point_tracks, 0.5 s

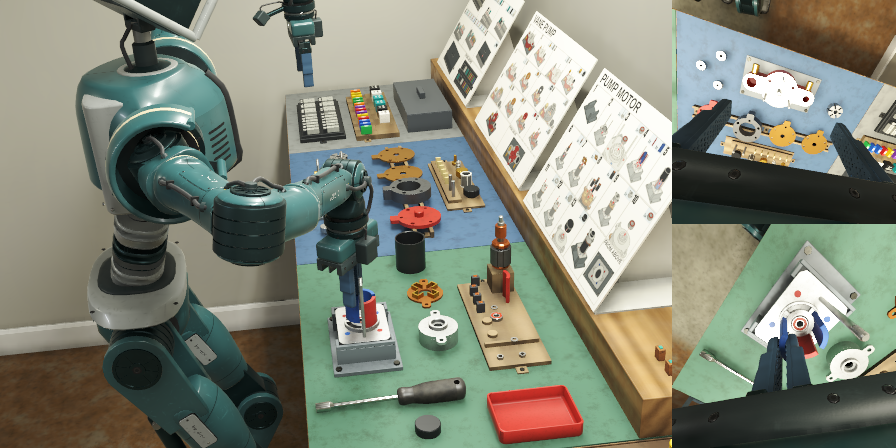R 27 118 1406, 8 89 45, 55 -41 72, 7. L -67 -325 1868, 8 89 45, -15 -43 89, 110. Base. Camera 845, -8 -89 -45
0: (346.1, 230.3, 1.352)
1: (346.9, 299.9, 1.397)
2: (355.9, 292.0, 1.416)
10: (298.6, 16.4, 1.814)
11: (300.3, 63.8, 1.926)
12: (307.7, 80.7, 1.810)
base: (0.000, 0.000, 0.000)

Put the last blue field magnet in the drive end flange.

0: (347.2, 237.0, 1.358)
1: (348.1, 306.0, 1.402)
2: (356.7, 298.5, 1.421)
10: (298.5, 16.3, 1.814)
11: (300.3, 63.7, 1.926)
12: (307.7, 80.6, 1.810)
